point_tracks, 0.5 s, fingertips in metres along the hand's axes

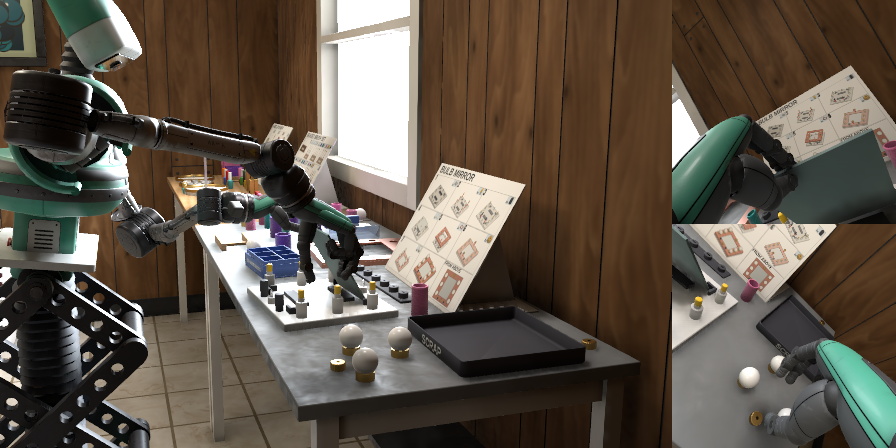R -15 80 1210, 0 98 19, 90 -9 44, 43, tips 15 18 124, 24 76 126, 6 76 125, -10 40 66, -21 39 60. L -48 6 1546, 73 62 29, -60 78 -18, 0, tips 15 -35 123, 23 -47 125, 6 -48 125, -10 -43 56, -22 -41 51. Base. Camera 1222, -1 -98 -19
0: (325.7, 199.9, 1.187)
1: (308.6, 273.9, 1.196)
2: (343.3, 269.5, 1.224)
3 thumb: (0.015, 0.018, 0.124)
4 index: (0.024, 0.076, 0.126)
5 middle: (0.006, 0.076, 0.125)
6 ring: (-0.010, 0.040, 0.066)
7 little: (-0.021, 0.039, 0.060)
10: (269.3, 189.5, 1.511)
11: (309.2, 229.4, 1.545)
12: (314.9, 222.0, 1.548)
13 thumb: (0.015, -0.035, 0.123)
14 index: (0.023, -0.047, 0.125)
15 middle: (0.006, -0.048, 0.125)
16 ring: (-0.010, -0.043, 0.056)
17 little: (-0.022, -0.041, 0.051)
base: (0.000, 0.000, 0.000)

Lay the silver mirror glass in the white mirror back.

0: (325.5, 199.8, 1.187)
1: (308.5, 273.8, 1.196)
2: (343.0, 269.3, 1.223)
3 thumb: (0.015, 0.017, 0.125)
5 middle: (0.006, 0.076, 0.126)
6 ring: (-0.010, 0.040, 0.065)
10: (251.0, 205.5, 1.506)
11: (291.7, 245.1, 1.538)
12: (297.6, 237.5, 1.542)
13 thumb: (0.019, -0.049, 0.120)
14 index: (0.019, -0.034, 0.118)
15 middle: (0.004, -0.036, 0.116)
17 little: (-0.021, -0.041, 0.051)
